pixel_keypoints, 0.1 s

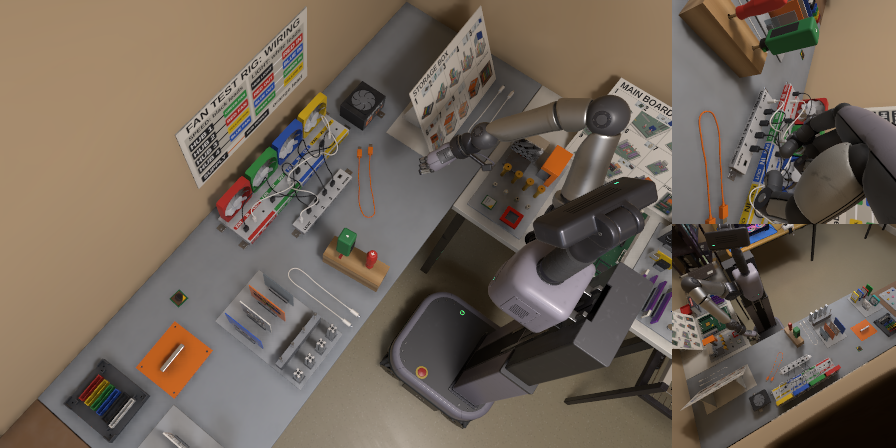R 259 -164 1568, -25 2 97, -85 48 -23, 7, tips 15 25 90, 15 54 92, 5 37 62, -8 34 56. Base. Camera 2443, 5 -36 -93

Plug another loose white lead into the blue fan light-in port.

R598442489584444490574453488t500500500i500500500m500500500r500500500 B500500500
